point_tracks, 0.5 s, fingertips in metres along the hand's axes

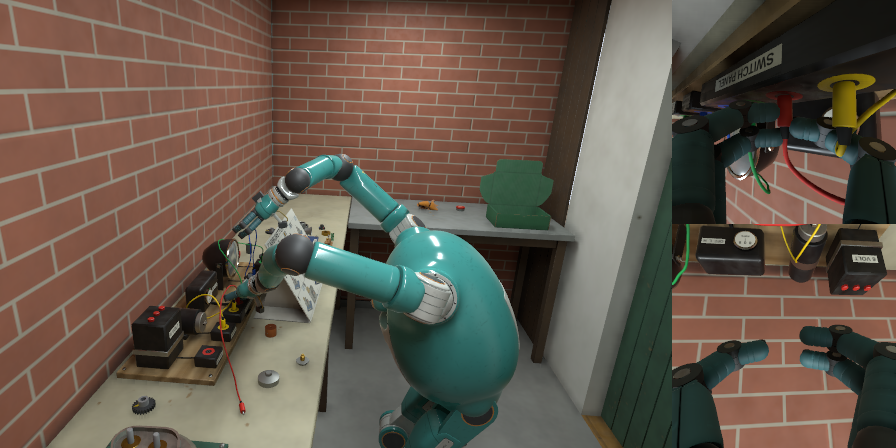R -289 20 1278, -77 61 18, 4 32 -95, 26, tips 0 -22 130, 12 21 131, -12 21 131. L -327 238 1440, -57 35 75, -75 17 -64, 5, tips 0 13 128, 12 -12 131, -12 -6 128. Base. Camera 752, 4 -95 -31
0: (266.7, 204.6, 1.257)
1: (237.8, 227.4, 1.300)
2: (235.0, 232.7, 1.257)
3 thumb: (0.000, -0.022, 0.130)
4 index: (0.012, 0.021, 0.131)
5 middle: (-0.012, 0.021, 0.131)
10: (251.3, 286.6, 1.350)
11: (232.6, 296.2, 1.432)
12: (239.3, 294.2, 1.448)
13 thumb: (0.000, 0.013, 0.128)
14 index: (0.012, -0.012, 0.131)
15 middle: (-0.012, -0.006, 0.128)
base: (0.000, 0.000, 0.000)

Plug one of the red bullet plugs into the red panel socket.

0: (266.2, 204.6, 1.258)
1: (237.3, 227.5, 1.300)
2: (234.6, 232.7, 1.258)
4 index: (0.012, 0.020, 0.131)
5 middle: (-0.012, 0.022, 0.130)
10: (252.2, 283.6, 1.342)
11: (230.4, 294.6, 1.417)
12: (243.4, 290.5, 1.447)
13 thumb: (0.000, 0.023, 0.129)
14 index: (0.012, -0.021, 0.131)
15 middle: (-0.012, -0.022, 0.131)
